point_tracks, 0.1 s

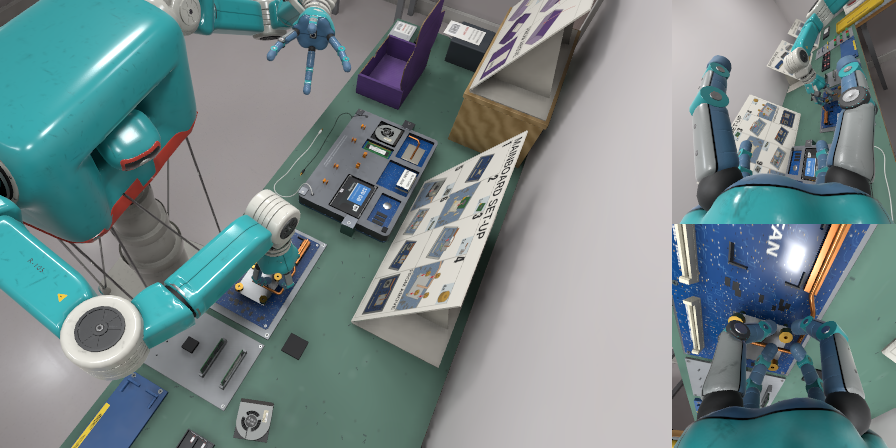R -120 102 906, -8 53 84, 60 70 -39, 26, tips 0 -20 123, 20 0 123, 0 20 123, -20 0 123. L -51 -312 856, -7 87 -49, -99 -12 -7, 126, tips 0 73 123, 73 0 123, 0 -73 123, -73 0 123. Base. Camera 866, 8 -54 -84
0: (273.7, 244.0, 0.805)
1: (269.7, 264.8, 0.915)
2: (282.1, 281.8, 0.897)
3: (0.000, -0.020, 0.123)
4: (0.020, 0.000, 0.123)
5: (0.000, 0.020, 0.123)
6: (-0.020, 0.000, 0.123)
10: (314.4, 19.6, 0.914)
11: (270.2, 54.7, 0.851)
12: (346.0, 65.8, 0.861)
13: (0.000, 0.073, 0.123)
14: (0.073, 0.000, 0.123)
15: (0.000, -0.073, 0.123)
16: (-0.073, 0.000, 0.123)
base: (0.000, 0.000, 0.000)

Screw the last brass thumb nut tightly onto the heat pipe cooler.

0: (274.4, 244.1, 0.805)
1: (266.2, 268.5, 0.910)
2: (286.4, 278.1, 0.902)
4: (0.020, 0.000, 0.124)
5: (0.000, 0.021, 0.123)
10: (314.5, 19.7, 0.915)
11: (270.3, 54.7, 0.851)
12: (346.1, 65.8, 0.861)
